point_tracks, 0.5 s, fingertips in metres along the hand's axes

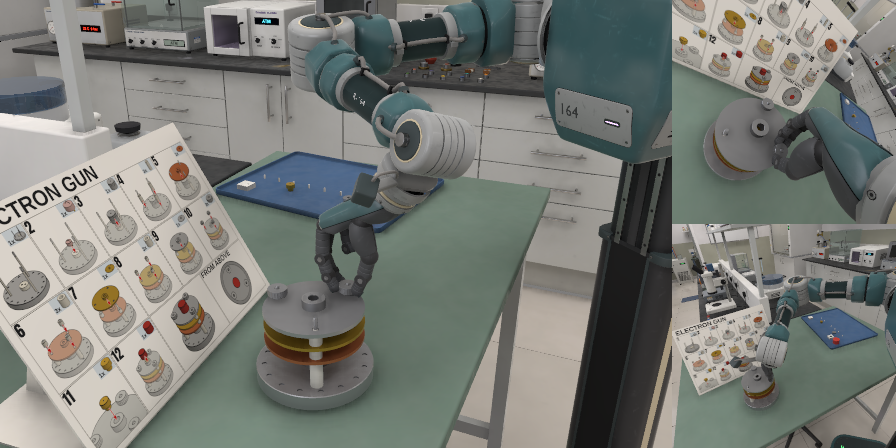R 14 74 817, 1 92 39, -80 -23 56, 15, tips 16 30 124, 24 59 125, 8 62 127, -10 43 56, -22 42 51. Base. Camera 523, -1 -91 -41
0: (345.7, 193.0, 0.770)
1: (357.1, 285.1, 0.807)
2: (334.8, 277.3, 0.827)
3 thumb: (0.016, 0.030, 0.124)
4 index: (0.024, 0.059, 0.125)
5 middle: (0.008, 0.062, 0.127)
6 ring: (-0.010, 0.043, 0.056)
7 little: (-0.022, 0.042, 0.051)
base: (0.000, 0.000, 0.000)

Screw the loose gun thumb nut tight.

0: (346.6, 192.2, 0.770)
1: (353.2, 282.7, 0.811)
2: (340.3, 277.9, 0.823)
3 thumb: (0.015, 0.045, 0.120)
4 index: (0.022, 0.052, 0.123)
5 middle: (0.006, 0.049, 0.121)
6 ring: (-0.010, 0.044, 0.055)
7 little: (-0.021, 0.041, 0.051)
base: (0.000, 0.000, 0.001)
